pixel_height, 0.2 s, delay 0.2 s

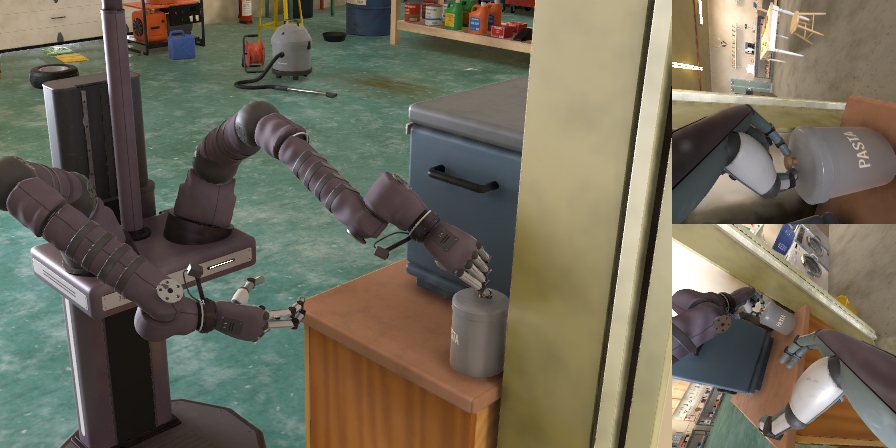R -109 782 1554, 53 0 85, 81 28 -51, 81, tips 15 -6 140, 23 90 141, 6 90 141, -9 32 70, -23 32 63. L 276 752 1505, 63 74 22, -39 7 92, 7, tips 13 -25 139, 15 -58 141, 7 -37 65, -9 -37 58, -23 -36 52. Camera 912, 0 38 93, 100 0 0

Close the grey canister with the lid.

R278292130500500500501t500500500i500500500m500500500r500500500l500500500 L480275191500500500515t502511500i500489500m500503509r500502506l501502505
